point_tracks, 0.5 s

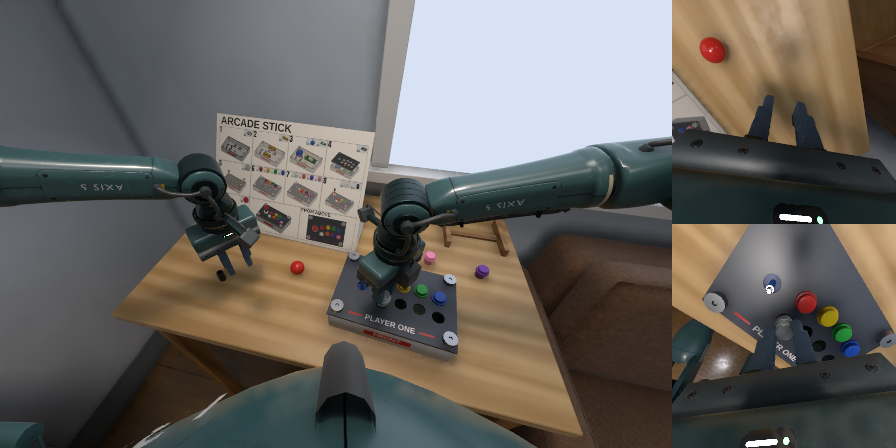R 91 129 478, 0 72 69, 76 -45 47, 22. L -201 83 525, 1 72 69, -78 43 -45, 27. Base. Camera 515, 0 -72 -69
0: (392.8, 249.8, 0.395)
1: (375.3, 297.5, 0.468)
2: (390.1, 284.9, 0.488)
10: (219.6, 220.8, 0.442)
11: (227.1, 268.7, 0.514)
12: (248.7, 257.3, 0.535)
base: (0.000, 0.000, 0.000)

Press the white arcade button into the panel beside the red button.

0: (390.4, 259.7, 0.412)
1: (374.9, 303.2, 0.487)
2: (387.2, 292.6, 0.504)
10: (219.7, 220.7, 0.442)
11: (227.3, 268.6, 0.514)
12: (248.8, 257.2, 0.535)
